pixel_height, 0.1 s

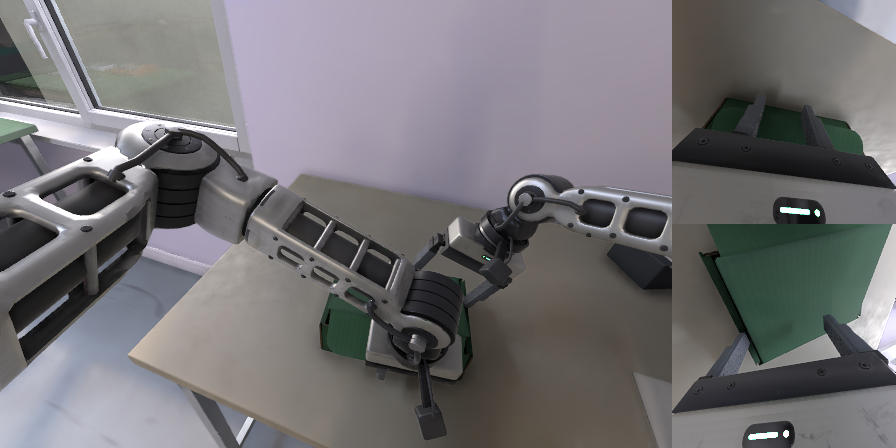R 181 414 358, -40 91 10, -89 -41 21, 104. L 100 468 230, 4 99 16, -97 0 23, 51. Base. Camera 526, 0 62 79, 100 0 0

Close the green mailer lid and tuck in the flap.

R440289101500499502501 L404359077501500500501 B500500500
